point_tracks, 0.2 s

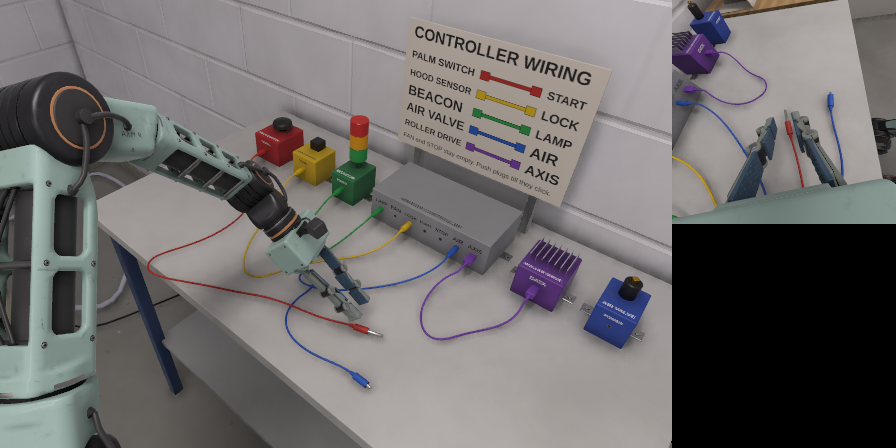R 32 141 887, 64 72 26, -39 60 -70, 29. Base. Camera 755, 0 -76 -65
0: (309.4, 254.1, 0.855)
1: (357.5, 291.7, 0.904)
2: (347.7, 310.9, 0.869)
base: (0.000, 0.000, 0.000)

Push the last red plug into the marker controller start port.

0: (309.0, 265.3, 0.871)
1: (356.3, 302.1, 0.919)
2: (346.4, 321.3, 0.885)
